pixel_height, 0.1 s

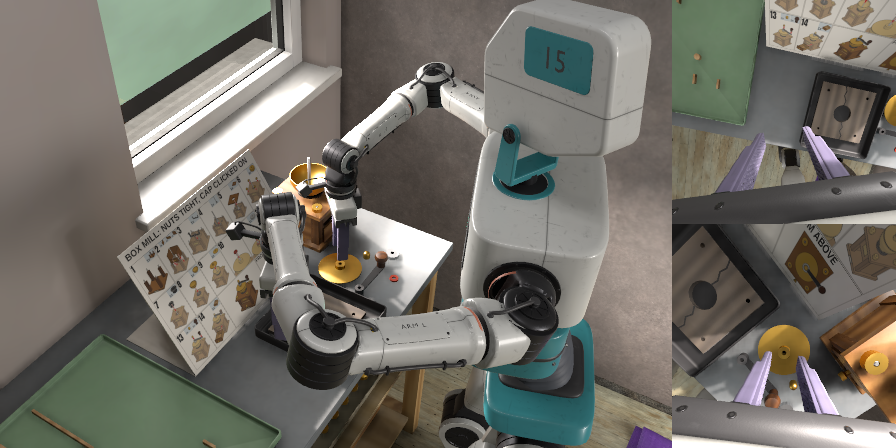R 12 1144 1254, 0 100 0, -20 0 98, 40. L -91 1017 919, 0 100 0, 19 0 98, 61. Base. Camera 1215, 0 65 76, 100 0 0

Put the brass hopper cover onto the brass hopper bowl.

R339252055500500501500 L285318197 B500500500
